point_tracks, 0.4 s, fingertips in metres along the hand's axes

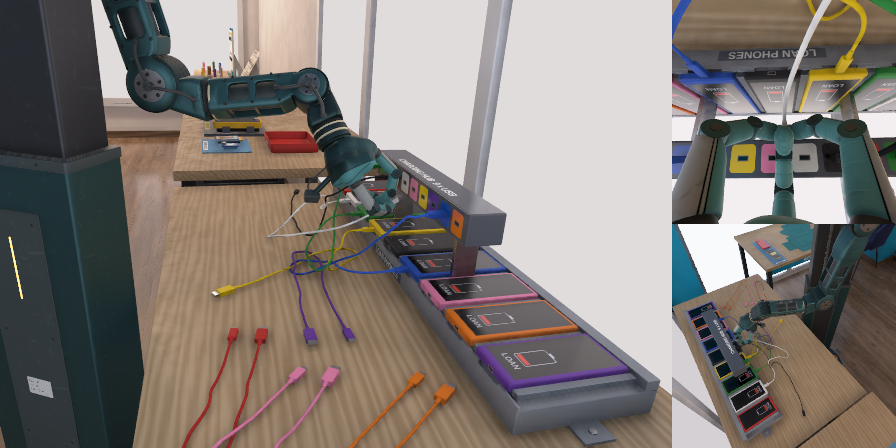R 102 -37 918, 67 61 41, 17 -67 72, 11, tips 0 -14 137, 14 8 138, 10 -6 126. Base. Camera 412, 4 -93 -36
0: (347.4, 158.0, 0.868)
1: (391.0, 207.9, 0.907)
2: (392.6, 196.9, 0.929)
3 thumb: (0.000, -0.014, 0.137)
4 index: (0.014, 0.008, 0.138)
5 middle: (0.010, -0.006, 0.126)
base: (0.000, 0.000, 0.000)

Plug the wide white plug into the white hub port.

0: (360.2, 135.1, 0.861)
1: (391.0, 194.2, 0.904)
2: (392.5, 188.3, 0.919)
3 thumb: (0.001, 0.003, 0.124)
4 index: (-0.010, -0.007, 0.114)
5 middle: (0.013, -0.008, 0.123)
